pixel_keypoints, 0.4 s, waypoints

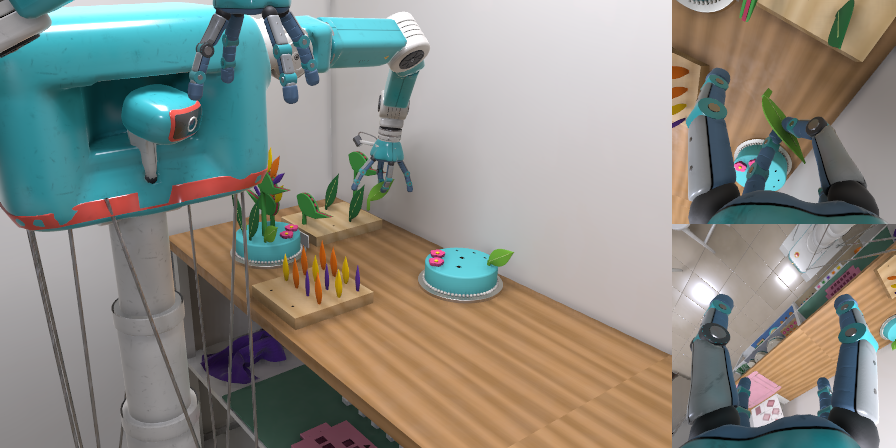R -88 -157 757, 1 93 37, 82 -21 53, 126, tips 0 -73 123, 72 0 123, 0 72 123, -72 0 123. L 120 -93 1756, -11 94 33, -26 -34 90, 0, tips 0 6 122, 75 0 122, 0 -5 122, -75 0 122. Base. Camera 738, -1 -93 -37

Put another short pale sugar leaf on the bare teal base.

R415128500t500500500m500500500 L566381488559449484566452487t500483488i500500500m500525480r500500500
